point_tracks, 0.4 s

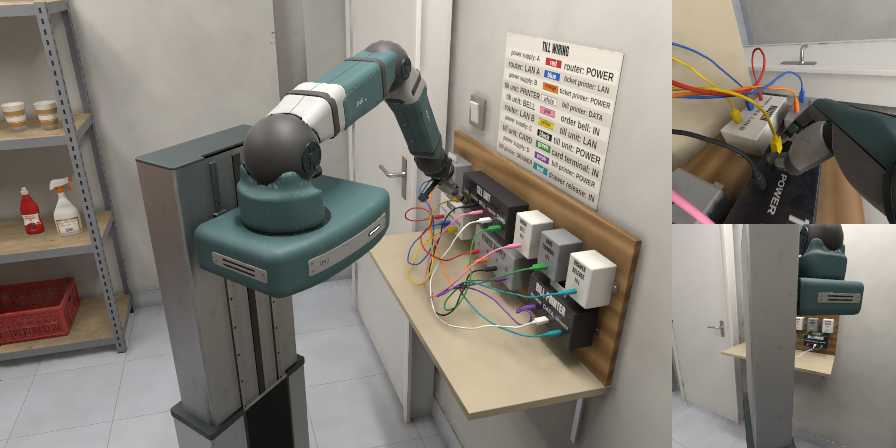R 346 -75 1538, 72 56 40, -22 -37 90, 11, tips 17 29 124, 15 66 125, 7 44 68. Base. Camera 1664, -3 -91 -41
0: (431.4, 170.1, 1.490)
1: (461.9, 197.8, 1.524)
2: (457.3, 194.2, 1.552)
3: (0.017, 0.029, 0.124)
4: (0.015, 0.066, 0.125)
5: (0.007, 0.044, 0.068)
base: (0.000, 0.000, 0.000)

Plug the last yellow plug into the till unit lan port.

0: (424.5, 172.0, 1.485)
1: (454.9, 199.6, 1.522)
2: (450.3, 195.8, 1.549)
3: (0.016, 0.030, 0.124)
4: (0.015, 0.065, 0.125)
5: (0.006, 0.043, 0.072)
base: (0.000, 0.000, 0.001)
